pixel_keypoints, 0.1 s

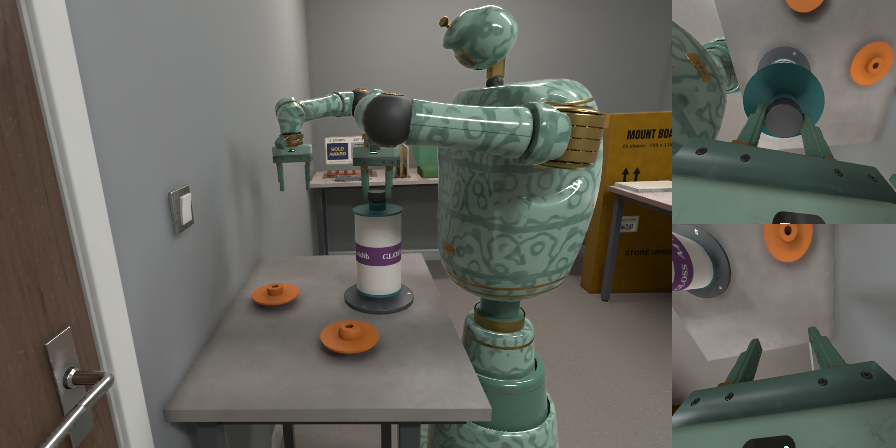R -122 -112 1211, 4 96 26, -100 3 4, 66. L 105 -78 1043, 4 96 27, -93 -6 37, 47. Base. Camera 504, -4 -96 -27

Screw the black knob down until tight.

R455381499473442499444443499 L539384500531453508549457490 B500500500
